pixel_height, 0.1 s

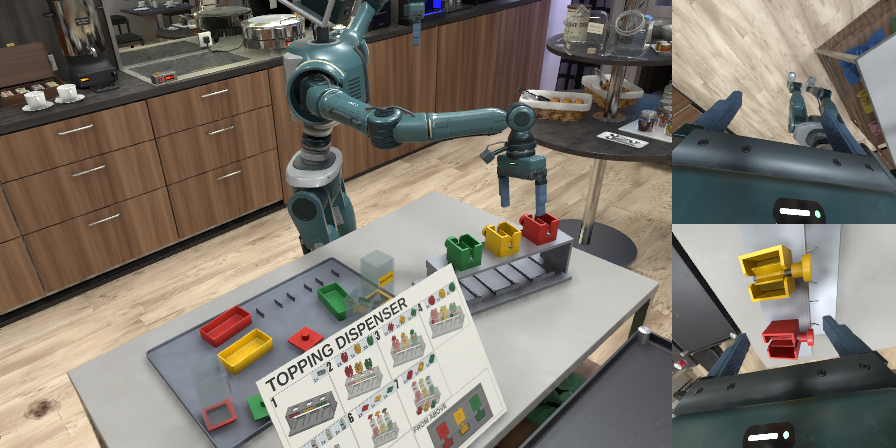R 403 627 1119, 7 97 -23, -44 24 86, 102. L 259 401 1947, 0 100 0, -17 0 -98, 110. Base. Camera 831, -3 50 86, 100 6 0

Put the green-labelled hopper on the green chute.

R501212206500492508496 L416037430 B500500500
